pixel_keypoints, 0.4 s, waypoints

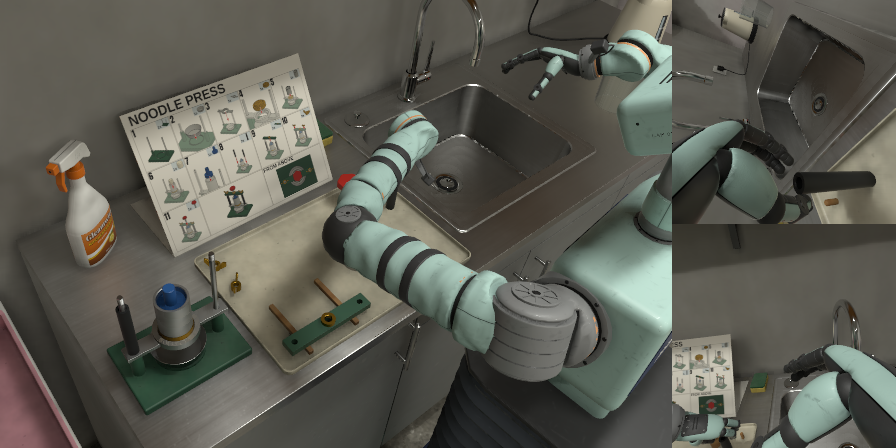R 358 -279 1234, -80 56 20, -34 -71 62, 81, tips 13 -10 103, 18 89 104, 3 90 105. L 138 -125 1359, -40 46 80, -59 54 -60, 33, tips 13 -17 104, 18 -62 105, 4 -63 105. Base. Camera 996, 8 -70 -71

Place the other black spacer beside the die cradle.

R735228500 L589381515555434515566418512t500496500i500503500m500502500 B500500500
